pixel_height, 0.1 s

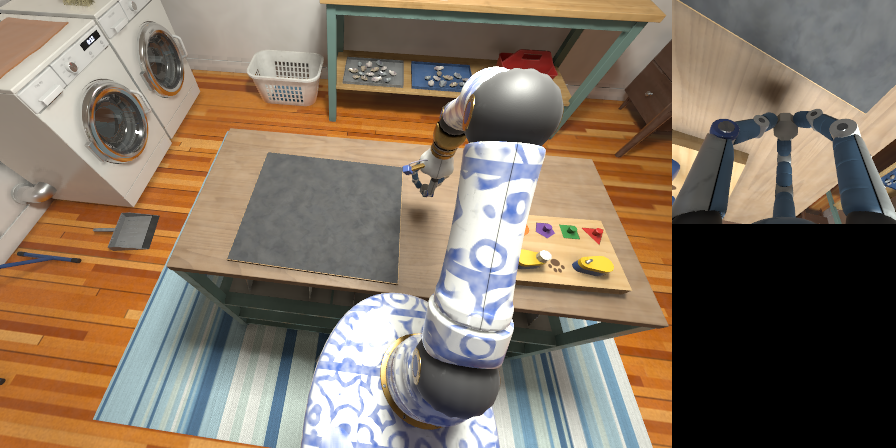R 264 665 527, -1 100 1, 16 -1 99, 23, tips 0 -17 146, 17 10 145, -18 11 145. Base. Camera 778, 0 85 52, 100 0 0

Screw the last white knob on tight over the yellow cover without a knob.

R443194116500470499485t500514493i482489489m519489489 B500500500
